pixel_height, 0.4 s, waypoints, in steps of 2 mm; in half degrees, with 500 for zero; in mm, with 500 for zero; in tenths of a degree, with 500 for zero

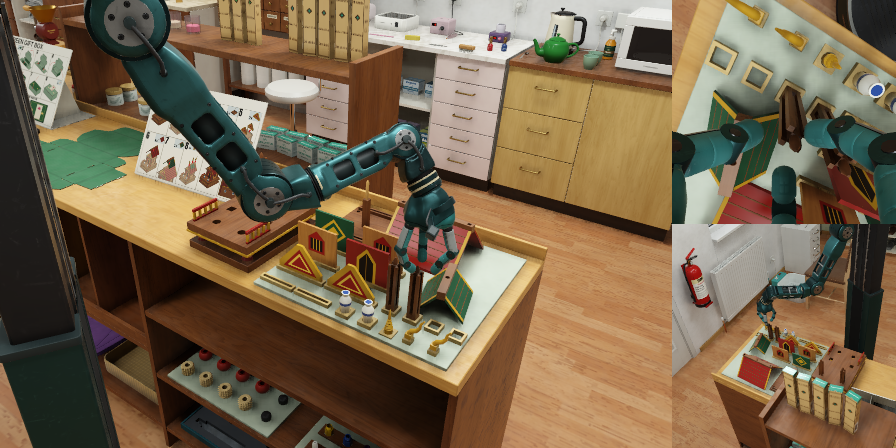R 180 620 937, -1 100 0, -82 0 57, 34, tips 0 -25 152, 22 13 152, -22 13 152. Base. Camera 1627, 1 50 87, 100 -2 0

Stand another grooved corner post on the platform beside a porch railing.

R419289471500499499500t500500500i500500500m500501500 B500500500
